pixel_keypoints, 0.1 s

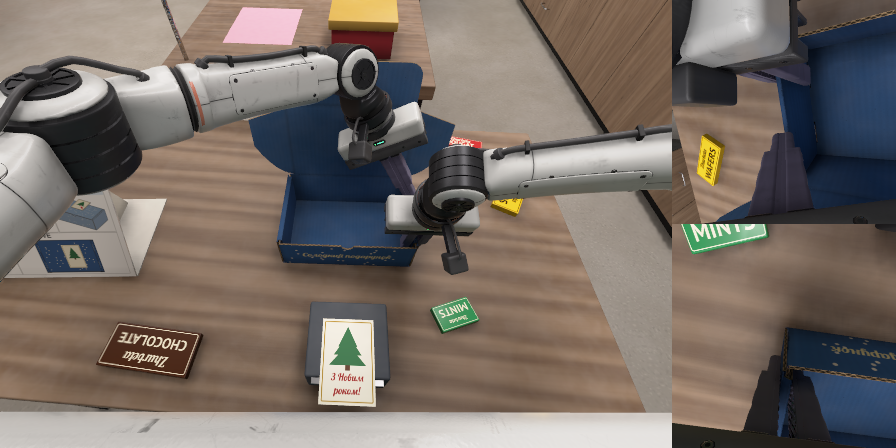R 141 36 603, 1 34 94, -100 -3 2, 9. L 136 -59 587, 47 53 71, -88 24 41, 0. Base. Head 0 55. Camera 551, 0 -57 -82

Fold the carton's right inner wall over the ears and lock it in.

R588494500577527500566526500 L548394522565460520576456520 B500500500
